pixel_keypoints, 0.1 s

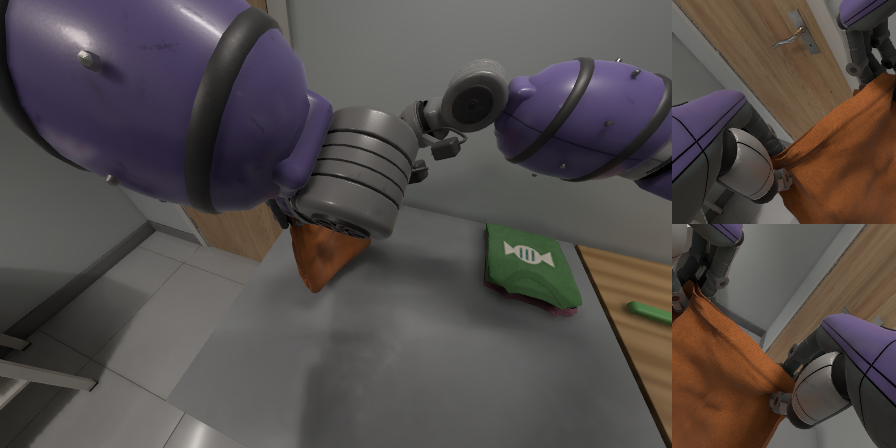R 33 -80 432, -20 60 77, -87 -47 14, 1, tips 17 42 122, 23 59 126, 4 57 125, -13 52 122. L -57 -10 363, -12 53 84, 59 72 -37, 0, tips 11 -44 122, 18 -56 126, 2 -57 126, -13 -50 122. Base. Head -11 47. Camera 1283, 0 -68 -73

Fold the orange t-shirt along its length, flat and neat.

R546349467524438484517432482t502525487i497480492m501491495r500499500 L464403478466491493461475492t509475487i502520492m503511495r500500500 B500500500 E501500
